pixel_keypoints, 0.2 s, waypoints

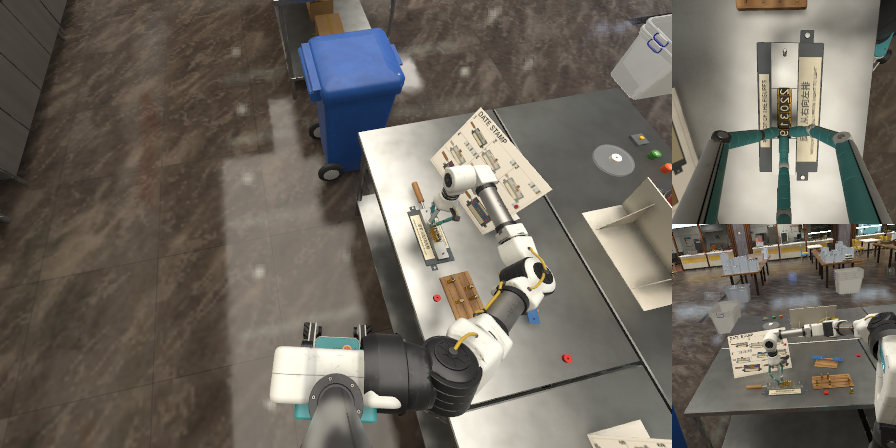R 397 -5 1200, 1 48 88, -95 -26 16, 8, tips 0 -14 199, 12 7 199, -3 2 199. Base. Camera 1997, -1 -42 -91

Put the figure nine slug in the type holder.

R605474504597499505593497503t500506498i491493496m506497497 B500500500
